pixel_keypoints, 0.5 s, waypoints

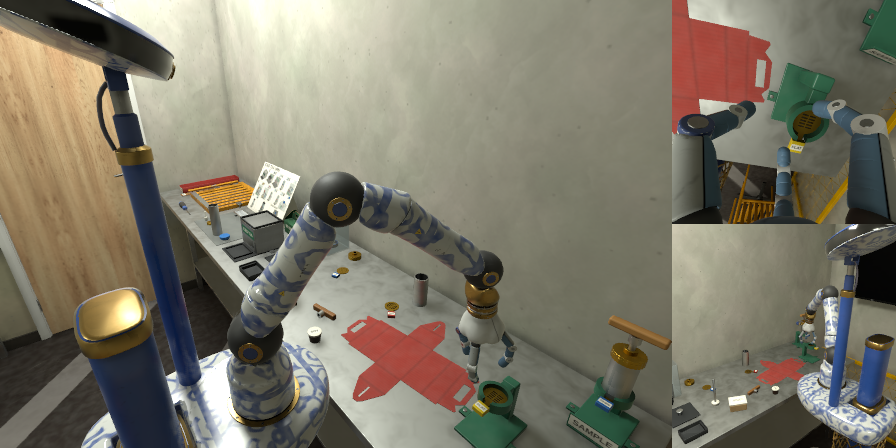R 328 313 813, 16 89 42, 40 33 -85, 73, tips 0 -44 147, 39 22 146, -39 22 147. Base. Camera 789, -2 -91 -40

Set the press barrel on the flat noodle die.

R622600618612650596653651640i500500500m500500500 B500500500
